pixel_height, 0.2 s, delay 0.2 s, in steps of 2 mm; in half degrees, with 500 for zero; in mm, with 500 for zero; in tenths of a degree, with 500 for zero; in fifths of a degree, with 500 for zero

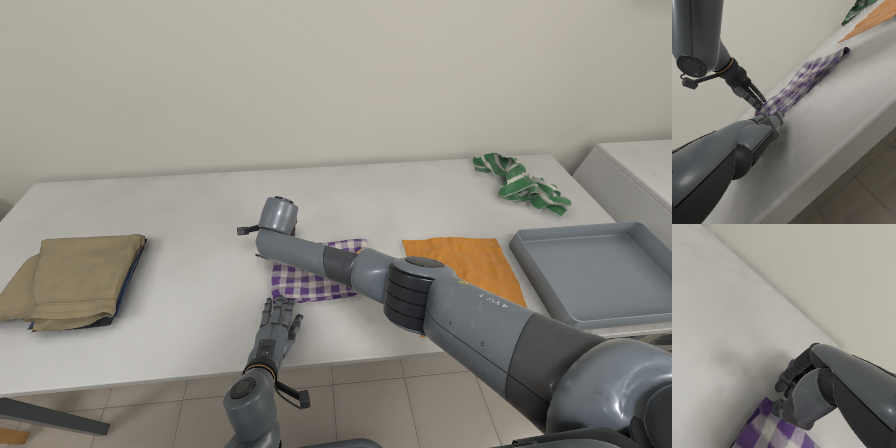R -155 661 529, 0 100 -3, -15 3 99, 10, tips 17 34 124, 25 60 125, 6 60 124, -14 61 121. L -129 722 248, -2 96 27, -1 27 -96, 28, tips 58 -103 74, 33 -143 96, 6 -153 101, -22 -145 97. Base. Head -7 49. Camera 1488, 0 75 66, 100 0 0

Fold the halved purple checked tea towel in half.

R282232421500500501515t500493500i501506500m500507500r499507500 L282344382498500500497t500500500i500500500m500506506r500500500 B500500500
